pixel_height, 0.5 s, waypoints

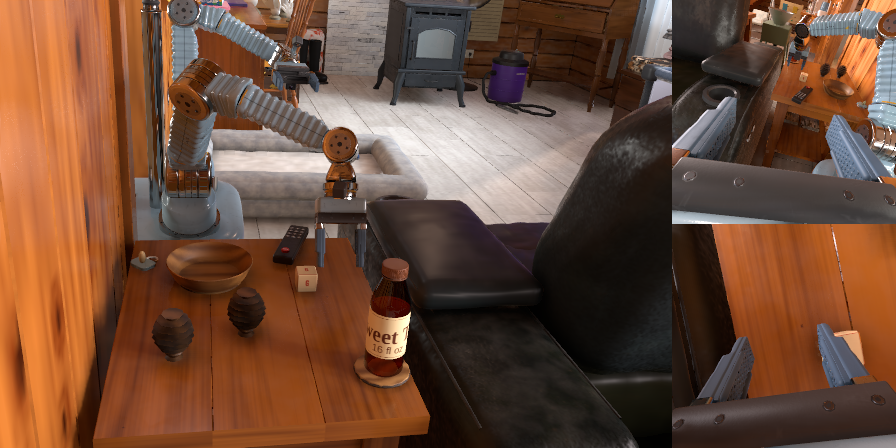R 51 577 1128, 6 89 -44, -99 -1 -14, 67. L -77 394 1843, 28 16 -95, -96 -4 -29, 94. Camera 645, 3 40 91, 100 -7 0

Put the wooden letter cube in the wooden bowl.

R311248076 L297084251500500500500
